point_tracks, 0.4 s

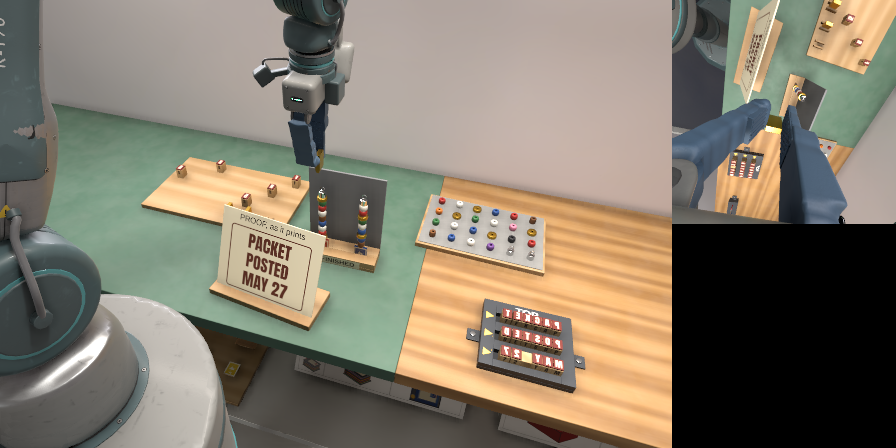R -36 -117 770, -1 72 69, 32 -65 69, 18. Base. Camera 686, 2 -76 -65
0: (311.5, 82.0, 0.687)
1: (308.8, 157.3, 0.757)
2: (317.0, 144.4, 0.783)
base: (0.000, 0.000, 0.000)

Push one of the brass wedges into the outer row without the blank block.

0: (382.5, 119.8, 0.654)
1: (374.1, 193.3, 0.727)
2: (379.9, 179.4, 0.751)
